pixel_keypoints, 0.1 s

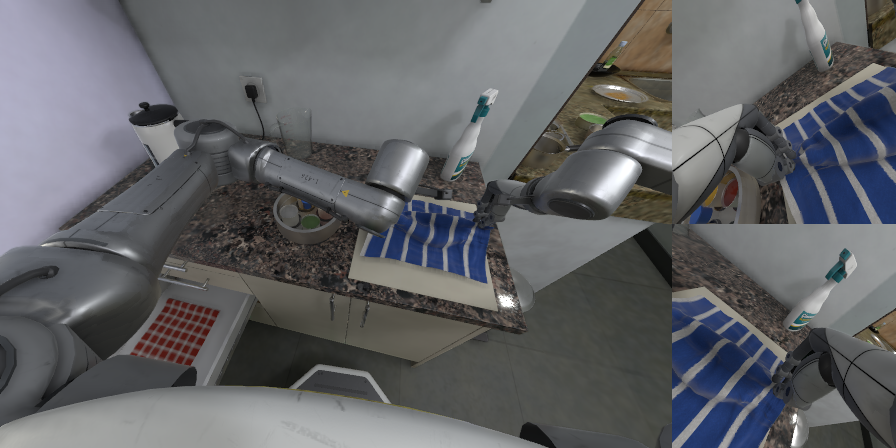R 355 -10 545, 0 62 79, 17 -78 61, 0, tips 17 40 133, 25 53 135, 6 52 136, -11 52 132. L 128 -38 569, 0 62 78, -16 78 -61, 0, tips 17 -40 133, 25 -53 135, 7 -51 136, -11 -52 132. Base. Camera 1379, 0 -63 -77

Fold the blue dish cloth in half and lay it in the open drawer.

R676432489646494490644485491t501512496i498492497m500495497r500500500 L560416489549480487549468495t501486495i498508497m499505497r500500500 B500500500
